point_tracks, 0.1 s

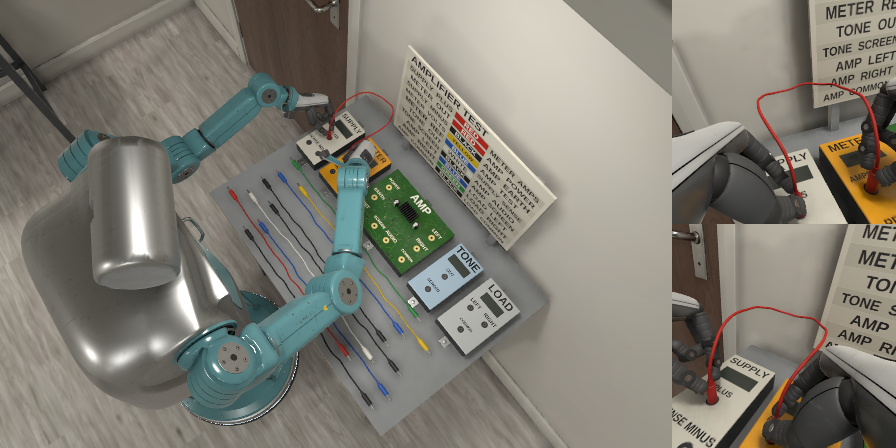R 38 -186 1434, -35 -5 93, 73 -64 24, 0, tips 16 36 124, 16 57 125, 6 43 71. L -23 -262 1464, 36 67 65, -74 63 -24, 0, tips 16 -36 124, 16 -57 125, 7 -43 71. Base. Camera 1348, 0 -36 -93
0: (367.2, 150.6, 1.322)
1: (346.3, 156.2, 1.432)
2: (351.6, 151.7, 1.436)
3: (0.016, 0.036, 0.124)
4: (0.016, 0.057, 0.125)
5: (0.006, 0.043, 0.071)
10: (309.8, 91.4, 1.387)
11: (324.1, 129.8, 1.462)
12: (329.5, 125.6, 1.467)
13: (0.016, -0.036, 0.124)
14: (0.016, -0.057, 0.125)
15: (0.007, -0.043, 0.071)
base: (0.000, 0.000, 0.000)

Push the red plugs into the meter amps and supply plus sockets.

0: (367.7, 152.3, 1.308)
1: (345.9, 158.6, 1.417)
2: (353.2, 152.6, 1.423)
3: (0.015, 0.032, 0.125)
4: (0.015, 0.062, 0.126)
5: (0.006, 0.043, 0.073)
10: (307.0, 88.5, 1.376)
11: (320.3, 127.7, 1.452)
12: (327.5, 122.1, 1.458)
13: (0.015, -0.032, 0.124)
14: (0.015, -0.062, 0.125)
15: (0.006, -0.043, 0.073)
